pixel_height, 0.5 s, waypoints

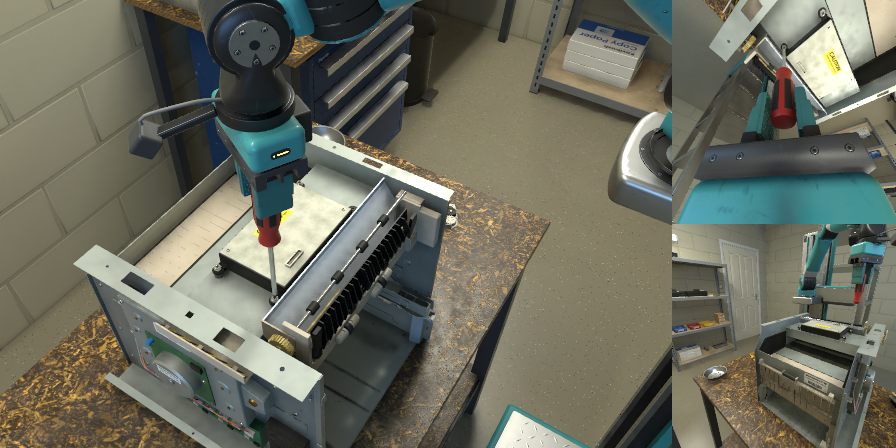R -71 442 454, 0 100 0, -48 0 88, 27. Camera 941, 0 73 68, 100 0 0

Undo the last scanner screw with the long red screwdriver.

R263193499500632500490
